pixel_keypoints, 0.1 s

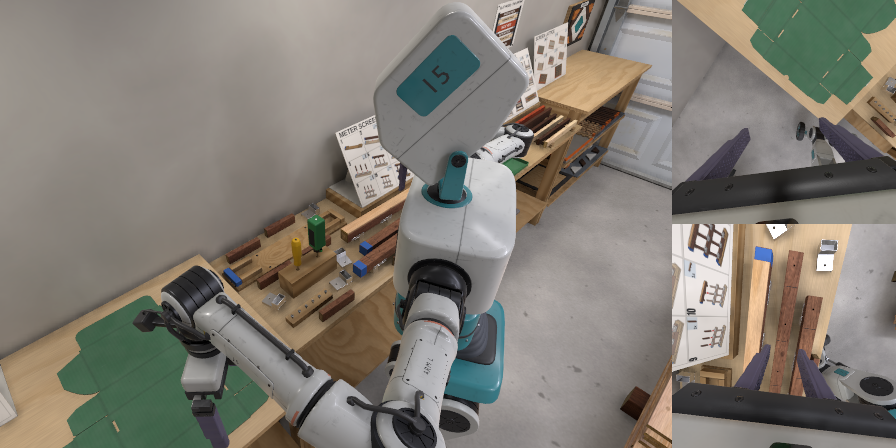R 257 -118 1457, 1 77 64, 68 47 -56, 50. L -180 289 686, 0 77 64, -2 -64 77, 128. Base. Camera 1020, -1 -77 -64

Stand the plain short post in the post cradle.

R575410506 L379697500 B500500500
